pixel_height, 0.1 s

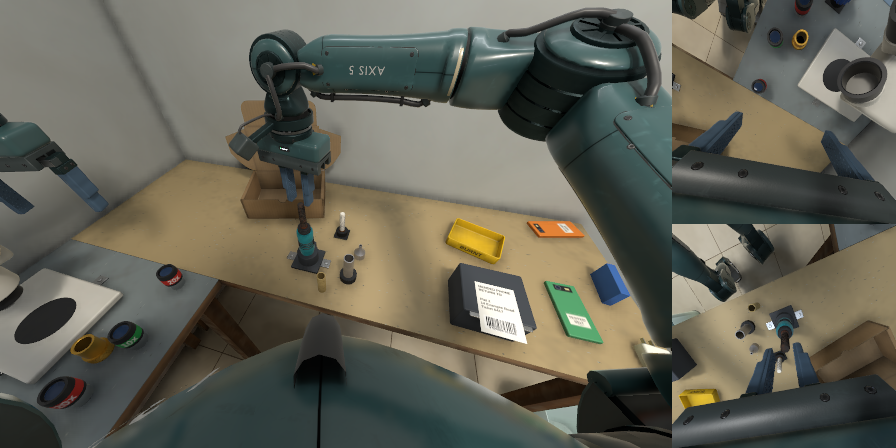R -69 269 336, -1 100 -1, -91 0 41, 26. L -449 237 276, 0 100 0, -100 0 -5, 110. Base. Head -3 46. Camera 480, 0 72 70, 100 0 0

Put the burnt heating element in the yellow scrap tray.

R301210173500501500500 L058203243 B500500500
